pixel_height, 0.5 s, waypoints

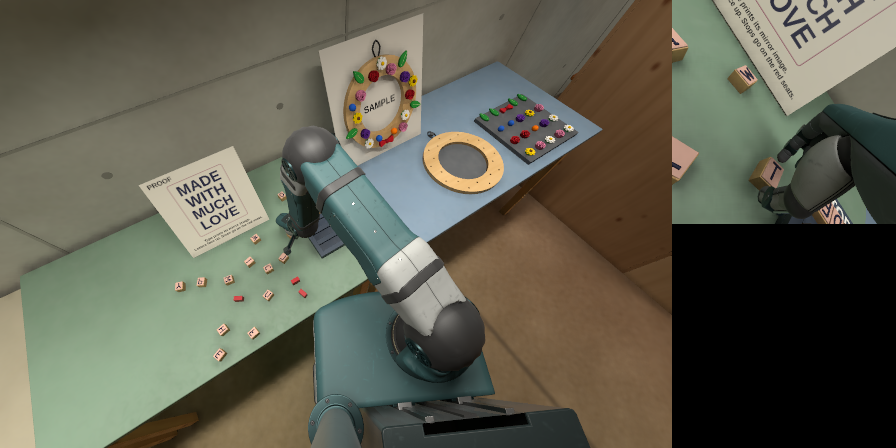R -164 913 472, 8 99 8, -73 0 68, 20, tips 15 22 124, 15 71 125, 6 44 74. Base. Camera 945, 0 87 49, 100 0 0

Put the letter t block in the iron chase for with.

R290232026500500500491t500504500i500492500m500499500 B500500500
